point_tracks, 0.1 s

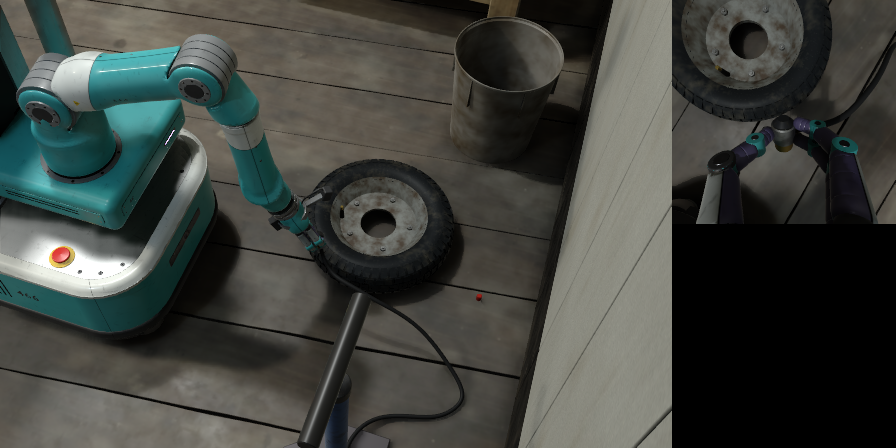R -44 24 1575, 39 44 81, 36 73 -58, 17, tips 0 -16 121, 10 16 123, -10 15 123. Camera 1482, 0 -57 -82
0: (286.4, 207.7, 1.479)
1: (309.8, 228.1, 1.586)
2: (316.2, 241.9, 1.565)
3: (0.000, -0.016, 0.121)
4: (0.010, 0.016, 0.123)
5: (-0.010, 0.015, 0.123)

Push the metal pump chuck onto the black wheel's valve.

0: (288.1, 201.5, 1.495)
1: (318.3, 214.7, 1.599)
2: (323.2, 222.7, 1.588)
3: (0.000, 0.007, 0.109)
4: (0.010, -0.005, 0.114)
5: (-0.010, -0.005, 0.114)
